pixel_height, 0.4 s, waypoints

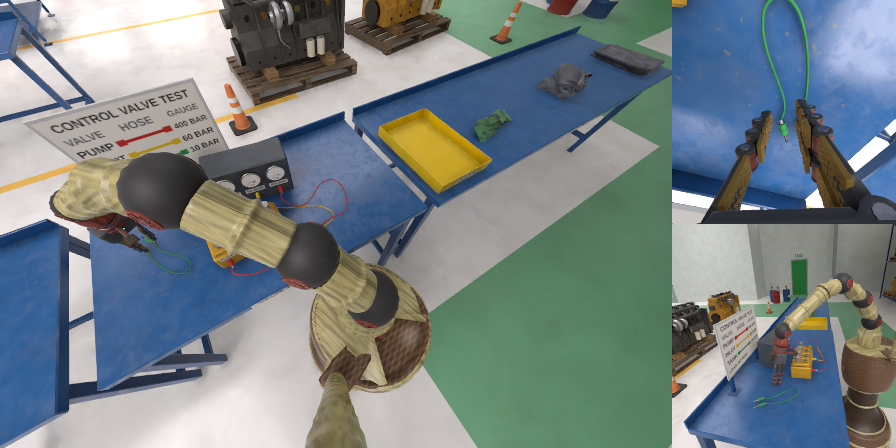R -655 706 335, -19 98 11, -52 0 -85, 30. Base. Camera 823, 1 87 50, 100 -1 0

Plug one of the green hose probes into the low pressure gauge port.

R135228096501479503500
